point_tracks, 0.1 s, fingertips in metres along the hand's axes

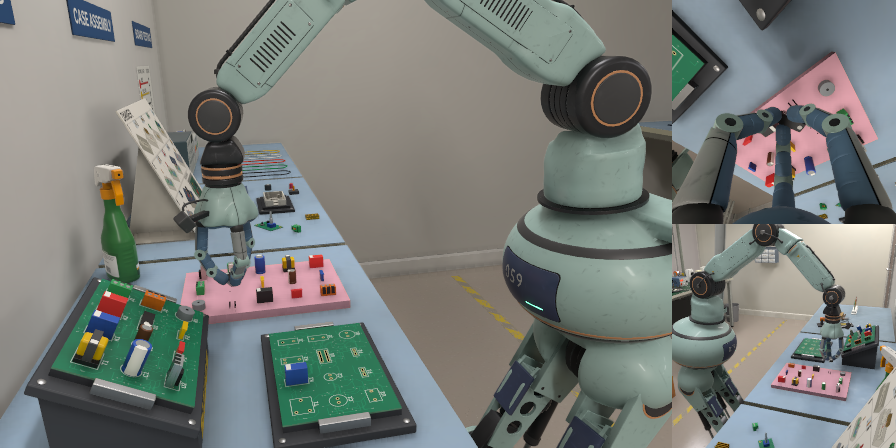R -165 81 820, 2 95 31, -55 -25 80, 10, tips 0 -12 146, 12 6 146, -13 6 146. Base. Camera 400, -3 -95 -31
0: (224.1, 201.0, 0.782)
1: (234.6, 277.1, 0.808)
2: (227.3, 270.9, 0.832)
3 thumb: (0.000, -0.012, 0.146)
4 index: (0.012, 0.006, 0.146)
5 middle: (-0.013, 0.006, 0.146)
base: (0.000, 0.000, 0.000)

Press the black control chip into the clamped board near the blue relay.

0: (230.3, 191.9, 0.763)
1: (241.7, 268.4, 0.795)
2: (233.2, 265.4, 0.807)
3 thumb: (0.000, -0.004, 0.142)
4 index: (-0.002, -0.001, 0.139)
5 middle: (0.001, 0.000, 0.138)
